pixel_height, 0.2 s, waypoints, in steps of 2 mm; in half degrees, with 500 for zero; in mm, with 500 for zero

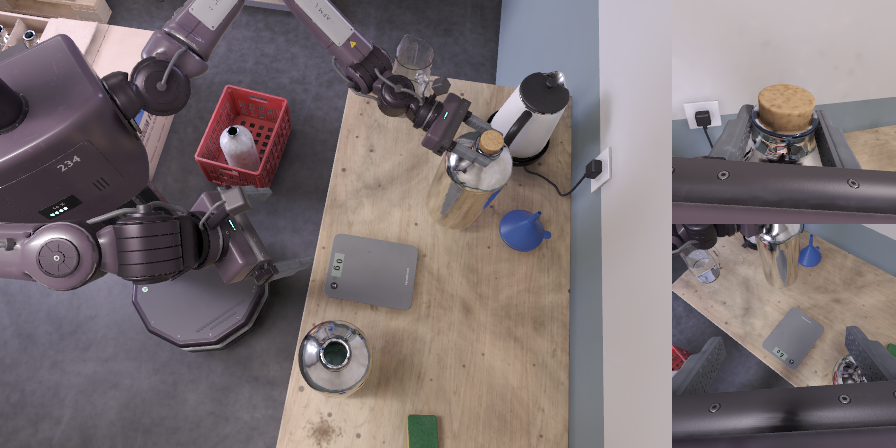R -80 647 236, 60 71 36, 52 0 -86, 110. L 294 832 467, 87 16 -46, -47 0 -88, 54. Camera 2100, 0 94 35, 100 0 0

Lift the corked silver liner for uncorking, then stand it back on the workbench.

R281227726 L477152642499511499490
